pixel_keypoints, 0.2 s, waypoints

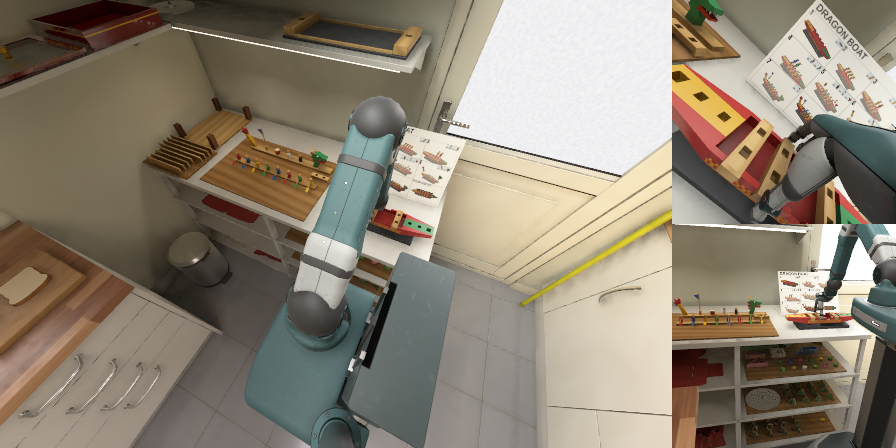R 160 -55 993, -1 57 82, 42 -74 52, 66, tips 15 -7 125, 15 103 124, 7 45 63. Base. Head -65 55. Camera 1670, 0 -57 -82

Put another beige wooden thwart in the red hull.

R542444481535483486540464480t500501500i500499500m500499501 B499500500
